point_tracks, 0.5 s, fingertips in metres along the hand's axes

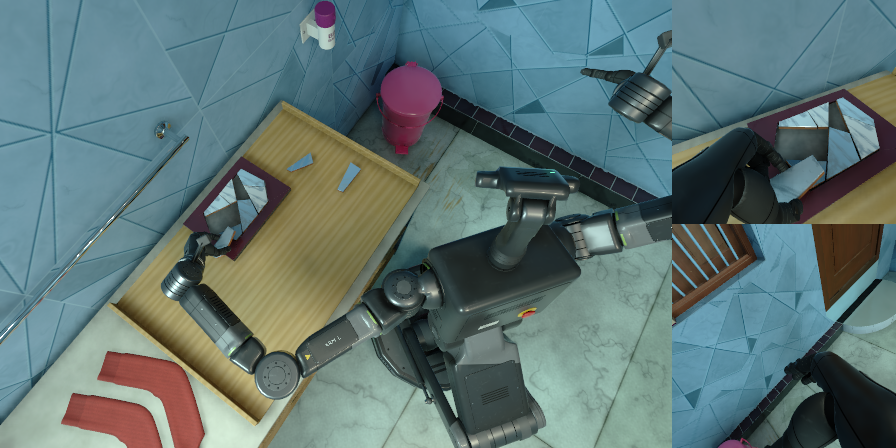R 629 -342 883, -18 -54 82, 96 7 25, 96, tips 15 -12 123, 21 106 124, 4 106 125, -13 107 122, -28 104 102. L -326 55 1078, 48 -1 88, 71 58 -38, 21, tips 15 -21 125, 15 -70 126, 7 -45 63, -10 -43 56, -22 -42 51. Base. Camera 1103, -3 -33 -94
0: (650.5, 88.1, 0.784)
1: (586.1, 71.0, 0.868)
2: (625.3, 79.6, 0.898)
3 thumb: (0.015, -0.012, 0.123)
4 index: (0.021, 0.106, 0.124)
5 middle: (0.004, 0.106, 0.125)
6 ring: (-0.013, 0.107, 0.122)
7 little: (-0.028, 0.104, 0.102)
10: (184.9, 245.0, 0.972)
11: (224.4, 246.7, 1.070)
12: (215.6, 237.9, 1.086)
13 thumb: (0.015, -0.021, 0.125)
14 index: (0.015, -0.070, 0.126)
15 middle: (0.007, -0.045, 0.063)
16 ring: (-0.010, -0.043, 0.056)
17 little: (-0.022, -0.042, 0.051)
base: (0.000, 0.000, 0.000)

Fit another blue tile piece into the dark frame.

0: (650.4, 88.0, 0.784)
1: (586.0, 70.9, 0.869)
2: (625.1, 79.6, 0.898)
10: (183.7, 218.6, 0.997)
11: (220.2, 232.1, 1.089)
12: (217.8, 224.9, 1.102)
13 thumb: (0.016, -0.036, 0.122)
14 index: (0.017, -0.054, 0.122)
17 little: (-0.021, -0.041, 0.052)
